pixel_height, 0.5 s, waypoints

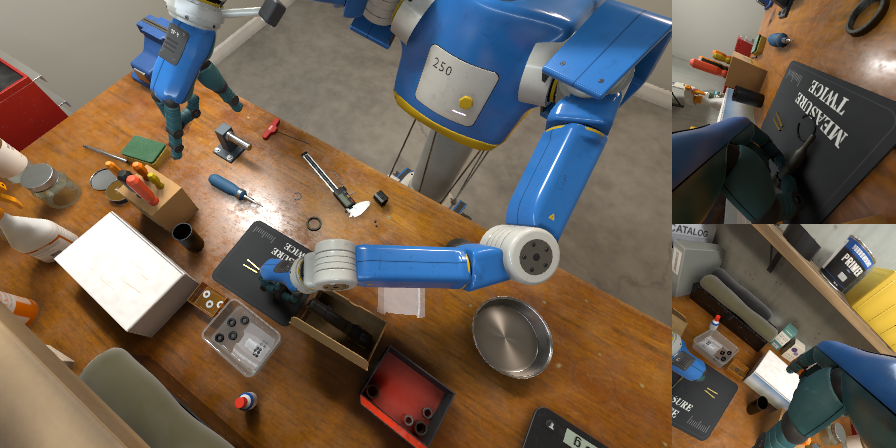R -190 364 337, 0 100 0, -63 0 -78, 72, tips 15 -12 123, 16 105 124, 6 43 74. L -124 681 164, -20 91 -35, 87 0 -49, 4, tips 18 -31 106, 19 -54 108, 6 -45 64. Base. Camera 688, 0 90 44, 100 0 0

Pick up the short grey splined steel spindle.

R206127324500500500499t500500500i500500500m500500500 L277295009500500500496t500499499i501505497m500500501 B500500500
